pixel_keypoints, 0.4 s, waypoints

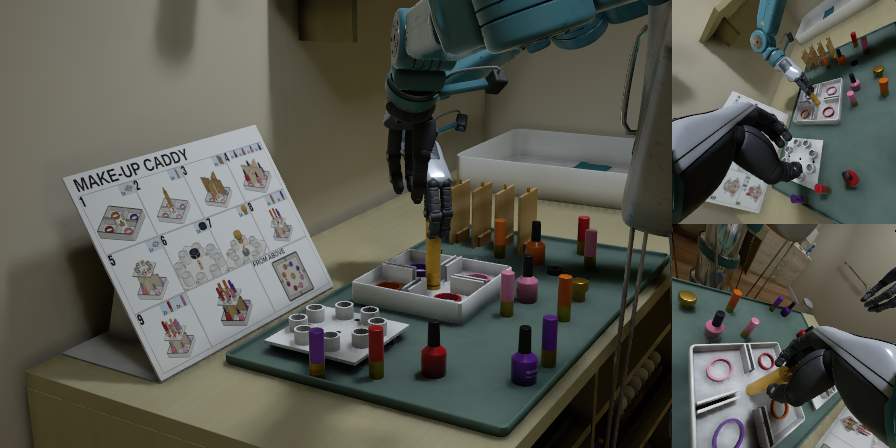R 155 4 1518, 2 96 28, 12 28 -95, 28, tips 15 26 124, 24 68 126, 6 68 125. L 95 -47 1218, 2 96 29, 21 28 -94, 35, tips 15 -22 124, 24 -72 125, 6 -72 125. Base. Camera 562, -2 -96 -28

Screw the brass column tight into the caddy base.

R597392499593497497599508502t500504500i500494500m500495500 L573303500581453499567435502t500500500i500500500m500500500 B500500500
